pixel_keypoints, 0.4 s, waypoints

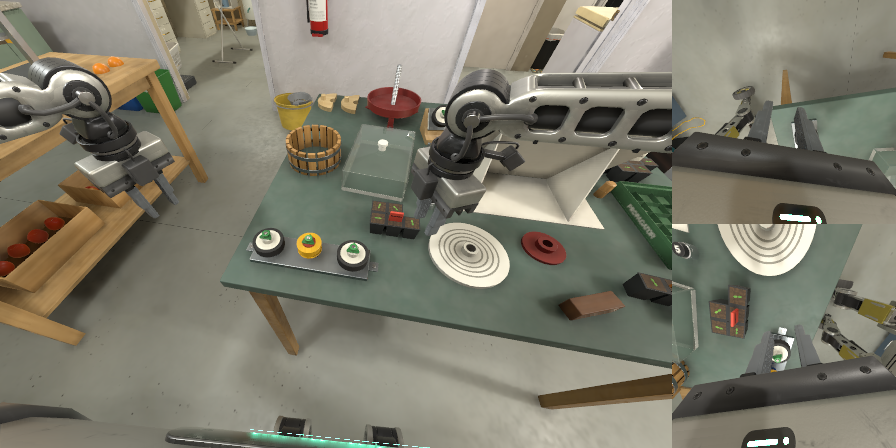R 165 -6 450, 0 64 77, 27 74 -61, 31. L -335 -38 474, 0 64 77, 55 -64 53, 31. Base. Camera 513, 0 -64 -77

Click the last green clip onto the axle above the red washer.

done
